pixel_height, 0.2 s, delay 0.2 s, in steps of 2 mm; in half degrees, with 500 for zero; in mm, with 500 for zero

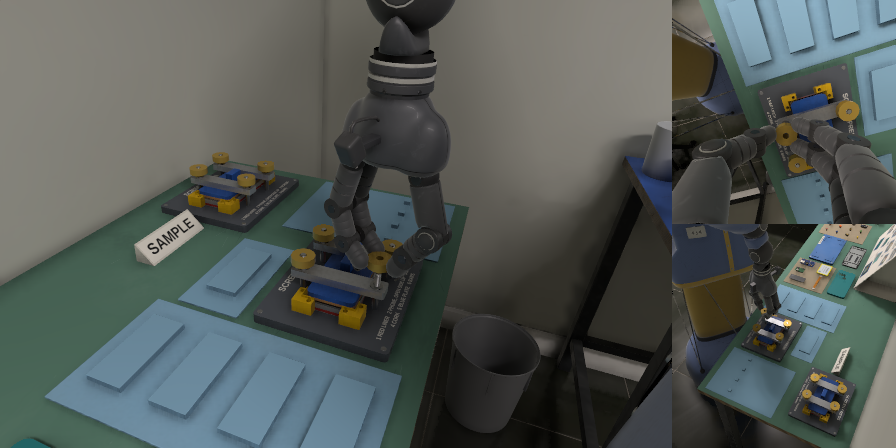R 62 265 401, 0 100 -1, -75 1 66, 17, tips 0 -21 176, 15 19 178, -15 19 177. Camera 1157, 2 50 87, 100 -4 0

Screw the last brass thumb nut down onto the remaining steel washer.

R380255444500500500485t500510496i500491497m500492498
